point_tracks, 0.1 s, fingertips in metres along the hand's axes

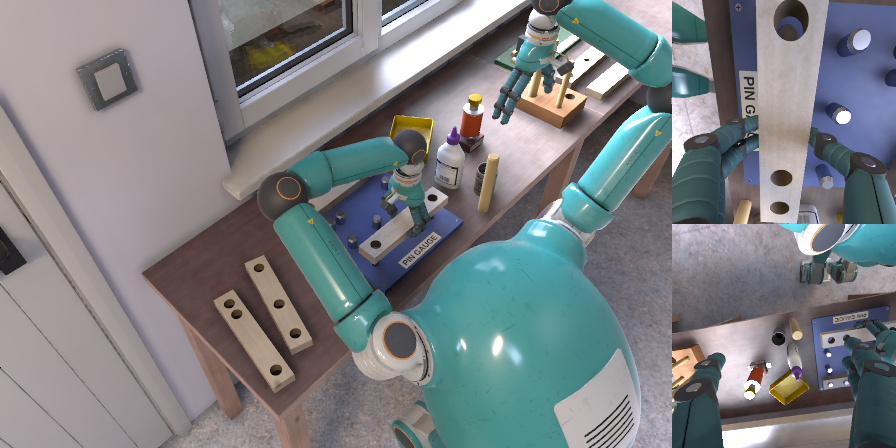R 399 -260 1208, 5 66 75, -80 48 -37, 126, tips 0 -75 146, 12 74 147, -12 74 147. L 161 -3 1348, 5 66 75, -70 -52 49, 44, tips 0 31 145, 12 -30 146, -12 -30 146. Base. Camera 1095, -5 -66 -75
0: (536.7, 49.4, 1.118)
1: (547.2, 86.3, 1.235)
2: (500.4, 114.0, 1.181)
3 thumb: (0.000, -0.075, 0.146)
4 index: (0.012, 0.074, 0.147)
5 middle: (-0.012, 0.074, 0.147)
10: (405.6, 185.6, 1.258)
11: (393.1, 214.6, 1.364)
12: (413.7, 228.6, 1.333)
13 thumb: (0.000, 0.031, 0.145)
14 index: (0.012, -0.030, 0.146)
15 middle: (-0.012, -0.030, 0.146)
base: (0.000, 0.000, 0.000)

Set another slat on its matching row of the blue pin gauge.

0: (536.7, 49.5, 1.118)
1: (547.2, 86.3, 1.235)
2: (500.4, 114.0, 1.181)
10: (405.6, 186.6, 1.260)
11: (395.4, 217.0, 1.363)
12: (411.2, 227.8, 1.338)
13 thumb: (0.000, 0.004, 0.135)
14 index: (0.012, -0.008, 0.141)
15 middle: (-0.012, -0.008, 0.141)
